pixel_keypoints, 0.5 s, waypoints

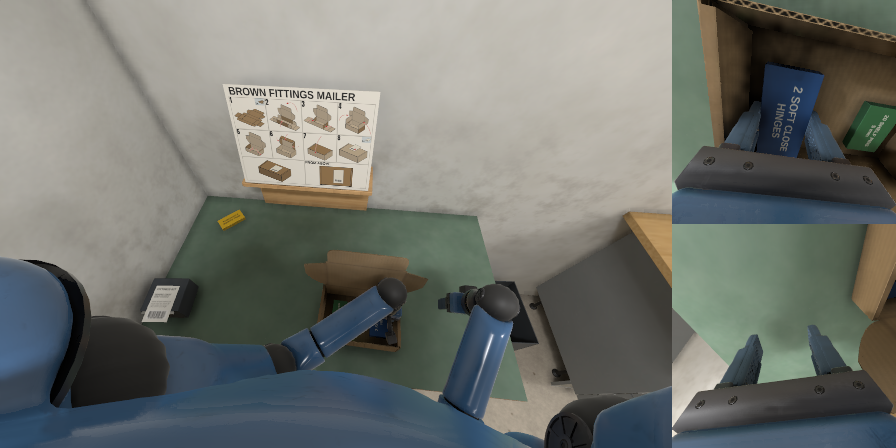R 342 238 738, 3 34 94, -99 -11 7, 60. L 139 300 817, 0 57 82, -99 -11 7, 56. Base. Head 8 55. Camera 876, 0 -57 -82

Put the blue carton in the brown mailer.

R635618500 L547623519527637518554643516 B500500500 E500500
